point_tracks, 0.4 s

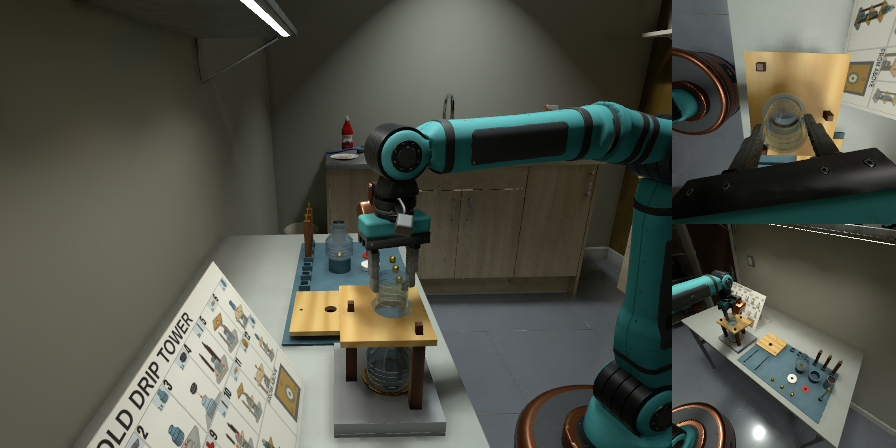R 98 100 706, 2 95 32, -97 10 -24, 55. Camera 562, -2 -94 -33
0: (393.3, 214.4, 0.668)
1: (411.4, 277.7, 0.715)
2: (371.0, 283.5, 0.697)

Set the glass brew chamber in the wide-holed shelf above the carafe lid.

0: (393.0, 217.1, 0.669)
1: (409.6, 280.4, 0.715)
2: (372.5, 285.8, 0.699)
